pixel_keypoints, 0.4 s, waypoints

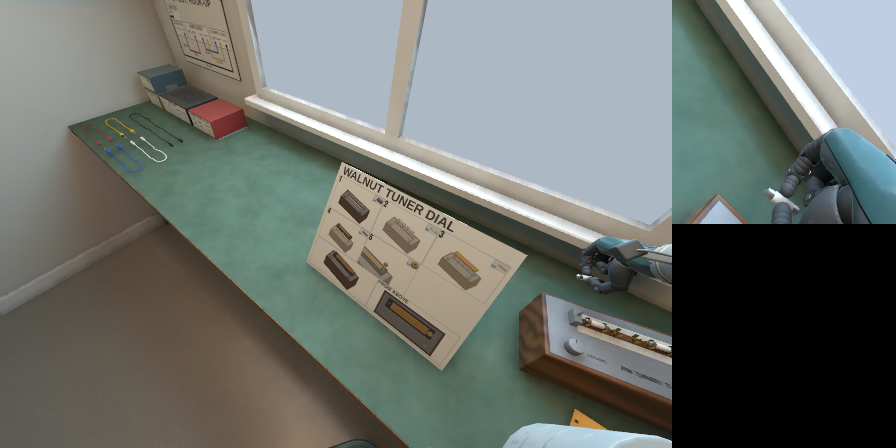R 493 110 521, -1 70 71, 23 -69 68, 0, tips 18 35 106, 19 56 108, 7 45 63, -10 42 56, -22 41 51. Base. Camera 1432, 0 -68 -73

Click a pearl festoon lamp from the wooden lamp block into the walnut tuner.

R849592427789646447787635439t501507497i501494497m500500500r500500500l500500500 B500500500
